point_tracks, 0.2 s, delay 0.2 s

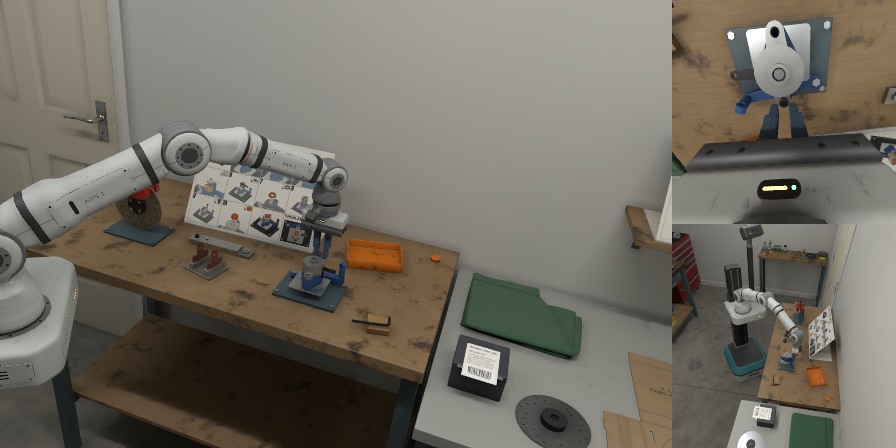R -40 75 1455, -11 87 47, -94 -25 24, 15. Base. Camera 852, 10 -88 -47
0: (324.6, 211.3, 1.399)
1: (326.2, 253.3, 1.451)
2: (313.9, 249.8, 1.459)
base: (0.000, 0.000, 0.000)

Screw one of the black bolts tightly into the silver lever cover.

0: (321.8, 213.5, 1.387)
1: (323.7, 255.7, 1.439)
2: (311.4, 252.2, 1.448)
